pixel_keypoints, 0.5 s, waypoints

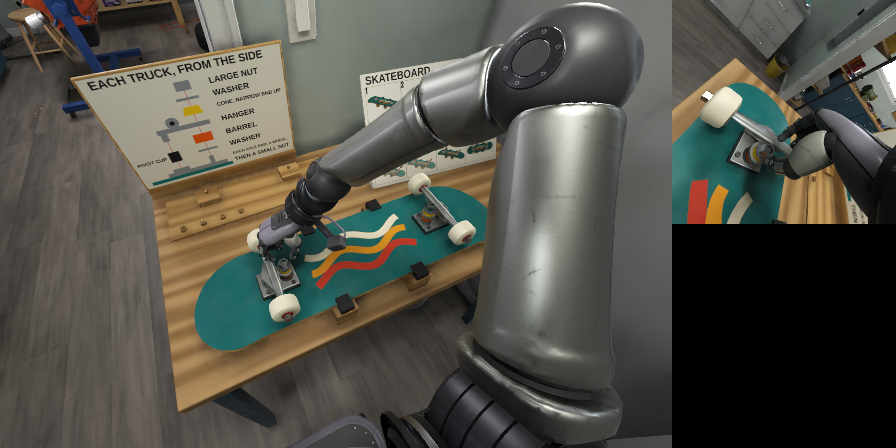R -103 63 579, 0 62 79, -99 13 -10, 15, tips 12 20 104, 12 59 105, 6 37 62, -9 34 55. Base. Head -25 52. Camera 636, 0 -62 -79

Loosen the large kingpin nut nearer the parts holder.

R436493515452556500441545524t500501500i500500500m500500500r500500499 B500500500
